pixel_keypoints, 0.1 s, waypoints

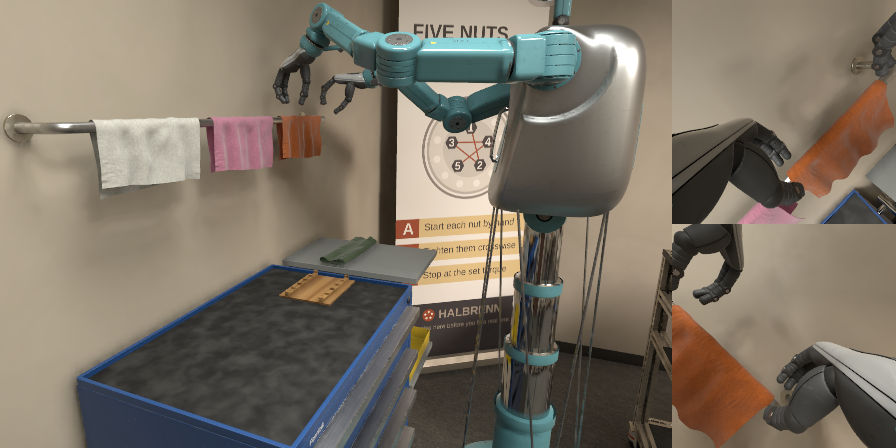R -17 -376 1396, -52 76 40, -78 -61 14, 36, tips 15 21 124, 21 72 125, 4 73 125. L -118 -346 1219, -6 95 29, 87 19 -45, 36, tips 15 -21 124, 21 -72 125, 4 -72 125. Base. Camera 1439, -1 -97 -24

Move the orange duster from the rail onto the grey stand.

R508269499494325500483314499t500501500i500499500m500499500 L451244507456314508443312505t500500500i500499500m500500500 B500501500
